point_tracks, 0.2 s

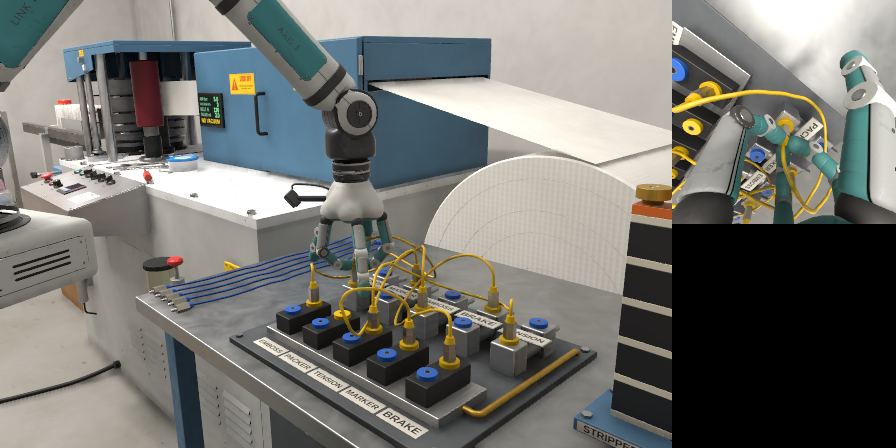R 30 74 930, 4 97 26, 91 -14 40, 8, tips 0 -11 131, 94 -31 142, 8 9 131, -9 11 133, -95 -31 142. Base. Camera 1189, -3 -97 -26
0: (351.0, 196.4, 0.900)
1: (345.2, 269.8, 0.925)
2: (360.8, 266.8, 0.936)
3: (0.000, -0.011, 0.131)
4: (0.094, -0.031, 0.142)
5: (0.008, 0.009, 0.131)
6: (-0.009, 0.011, 0.133)
7: (-0.095, -0.031, 0.142)
base: (0.000, 0.000, 0.000)

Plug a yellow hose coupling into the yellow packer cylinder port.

0: (350.2, 204.3, 0.903)
1: (346.4, 276.8, 0.929)
2: (357.3, 274.7, 0.937)
3: (0.000, 0.001, 0.121)
4: (0.093, -0.030, 0.143)
5: (-0.001, -0.001, 0.121)
6: (0.001, -0.001, 0.121)
7: (-0.094, -0.030, 0.143)
